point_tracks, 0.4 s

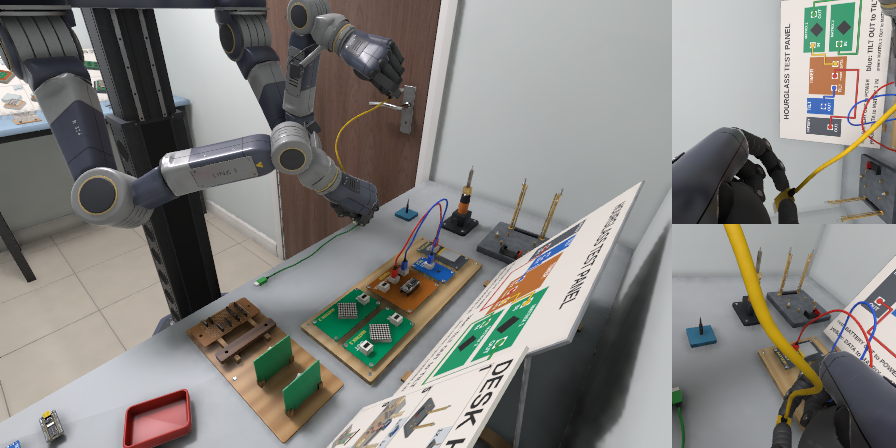R 44 -14 754, 3 60 80, 100 0 -3, 0, tips 18 35 106, 19 54 109, 7 44 66, -10 40 59, -21 40 53. L 122 -256 702, 72 49 49, -31 -40 86, 2, tips 19 -34 107, 20 -58 108, 6 -45 62, -10 -43 55, -22 -42 51. Base. Camera 491, 1 -85 -53
0: (356.9, 176.9, 0.658)
1: (350.9, 216.5, 0.754)
2: (360.2, 216.5, 0.754)
3: (0.018, 0.035, 0.106)
4: (0.019, 0.054, 0.109)
5: (0.007, 0.044, 0.066)
6: (-0.010, 0.040, 0.059)
7: (-0.021, 0.040, 0.053)
10: (354.3, 50.3, 0.643)
11: (393.5, 94.0, 0.711)
12: (398.6, 94.9, 0.692)
13: (0.019, -0.034, 0.107)
14: (0.020, -0.058, 0.108)
15: (0.006, -0.045, 0.062)
16: (-0.010, -0.043, 0.055)
17: (-0.022, -0.042, 0.051)
base: (0.000, 0.000, 0.000)

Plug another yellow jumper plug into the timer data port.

0: (344.7, 152.6, 0.616)
1: (345.4, 203.8, 0.701)
2: (355.1, 204.8, 0.696)
3: (0.020, 0.054, 0.095)
4: (0.023, 0.036, 0.094)
5: (0.007, 0.044, 0.064)
6: (-0.010, 0.041, 0.057)
7: (-0.021, 0.041, 0.052)
10: (369.9, 69.5, 0.715)
11: (390.2, 121.0, 0.782)
12: (395.9, 121.1, 0.766)
13: (0.021, -0.043, 0.102)
14: (0.021, -0.048, 0.103)
15: (0.006, -0.046, 0.062)
16: (-0.010, -0.044, 0.055)
17: (-0.021, -0.041, 0.051)
